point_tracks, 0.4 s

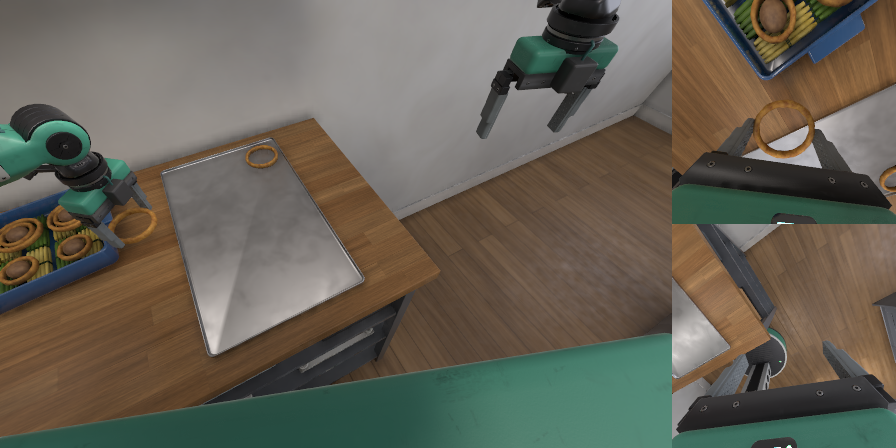R 287 -153 468, 0 61 80, 99 -11 9, 110. L -410 -2 602, 1 61 80, 19 -78 59, 85. Base. Camera 577, 0 -60 -80
0: (567.7, 40.6, 0.373)
1: (480.3, 128.0, 0.463)
2: (558.9, 121.2, 0.474)
10: (90.8, 178.3, 0.507)
11: (144.7, 202.4, 0.633)
12: (113.4, 243.4, 0.571)
base: (0.000, 0.000, 0.000)

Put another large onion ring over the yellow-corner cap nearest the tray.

0: (567.5, 40.6, 0.373)
1: (480.2, 128.0, 0.463)
2: (558.8, 121.1, 0.474)
10: (30.6, 182.3, 0.502)
11: (96.5, 205.6, 0.628)
12: (60.4, 246.8, 0.567)
